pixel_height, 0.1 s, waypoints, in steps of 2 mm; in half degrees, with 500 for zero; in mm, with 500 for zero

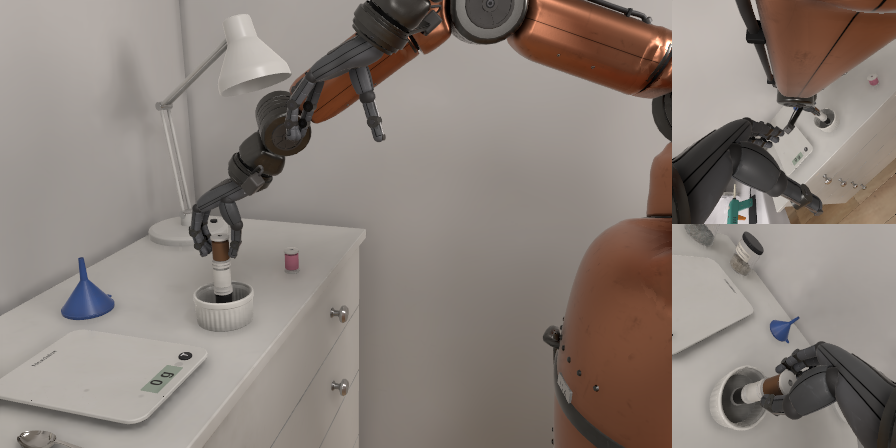R -177 314 854, 1 100 1, -96 1 28, 32, tips 13 17 105, 18 61 106, 3 61 105, -11 61 102. L 1 121 730, 0 100 0, 96 0 -29, 81, tips 13 10 103, 18 -89 104, 3 -89 105, -11 -90 102. Camera 1230, 0 31 95, 100 1 0

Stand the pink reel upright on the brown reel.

R217240465499501501512t500494500i500507500m500506500r500507500 L337131555
